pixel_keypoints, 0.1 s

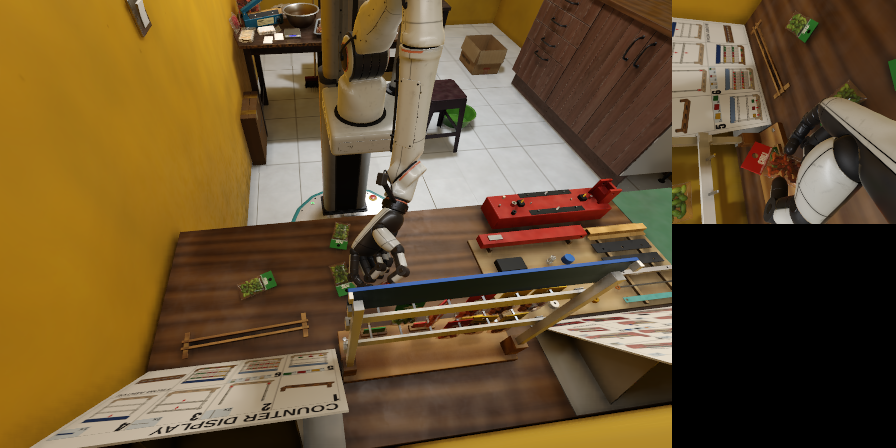R 106 151 690, 19 89 -42, -75 41 52, 24, tips 24 35 155, 24 96 157, 9 64 89, -15 61 80, -31 60 72. Base. Camera 743, 1 -61 -79

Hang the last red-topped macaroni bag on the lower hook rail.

R538520505555586501543592482t500506498i501493497m500500500r501500499l501500500 B500500500
